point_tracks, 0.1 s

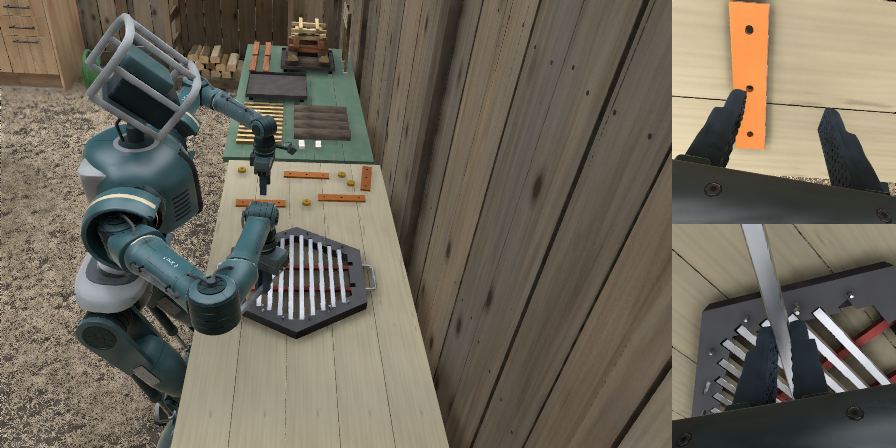R -178 150 1308, -7 81 59, -89 -32 33, 12. L -228 -122 1737, -6 81 58, -8 58 -81, 56. Base. Camera 1037, 7 -81 -59
0: (261.3, 246.3, 1.238)
1: (267.3, 287.3, 1.303)
2: (256.4, 282.6, 1.313)
10: (263.7, 152.2, 1.667)
11: (262.0, 191.4, 1.706)
12: (266.4, 179.1, 1.768)
base: (0.000, 0.000, 0.000)

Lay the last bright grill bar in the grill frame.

0: (257.9, 232.6, 1.277)
1: (262.0, 271.7, 1.345)
2: (254.7, 269.6, 1.349)
10: (259.5, 149.2, 1.689)
11: (259.4, 188.0, 1.729)
12: (260.9, 175.8, 1.790)
